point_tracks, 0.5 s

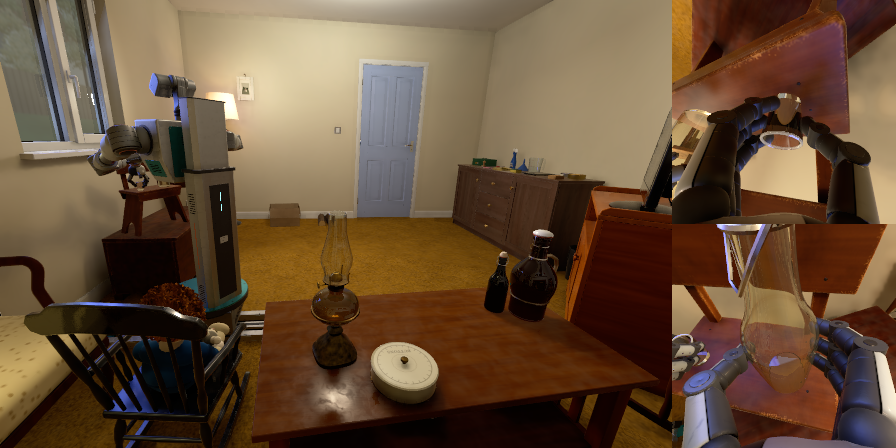R -1221 -361 2095, -89 38 26, 17 -27 95, 65, tips 0 -44 145, 23 37 147, 0 39 147, -23 38 147. L -1292 -262 1948, -24 73 64, -79 24 -57, 33, tips 0 26 145, 23 -13 146, 0 -25 145, -23 -19 146. Base. Camera 652, 2 -96 -28
0: (175.3, 164.7, 2.064)
1: (158.3, 172.6, 2.055)
2: (167.0, 171.4, 2.136)
3: (0.000, -0.044, 0.145)
4: (0.023, 0.037, 0.147)
5: (0.000, 0.039, 0.147)
6: (-0.023, 0.038, 0.147)
10: (135.4, 167.8, 1.871)
11: (134.2, 184.0, 1.933)
12: (143.6, 182.6, 1.963)
13: (0.000, 0.026, 0.145)
14: (0.023, -0.013, 0.146)
15: (0.000, -0.025, 0.145)
16: (-0.023, -0.019, 0.146)
base: (0.000, 0.000, 0.000)

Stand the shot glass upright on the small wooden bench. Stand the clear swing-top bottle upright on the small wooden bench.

0: (175.4, 164.8, 2.064)
1: (158.1, 172.8, 2.053)
2: (167.2, 171.5, 2.138)
3: (0.000, -0.047, 0.145)
4: (0.023, 0.040, 0.147)
5: (0.000, 0.042, 0.147)
6: (-0.023, 0.041, 0.147)
10: (135.5, 168.1, 1.871)
11: (133.8, 184.3, 1.932)
12: (144.0, 182.9, 1.965)
13: (0.000, 0.029, 0.145)
14: (0.023, -0.016, 0.146)
15: (0.000, -0.028, 0.146)
16: (-0.023, -0.022, 0.146)
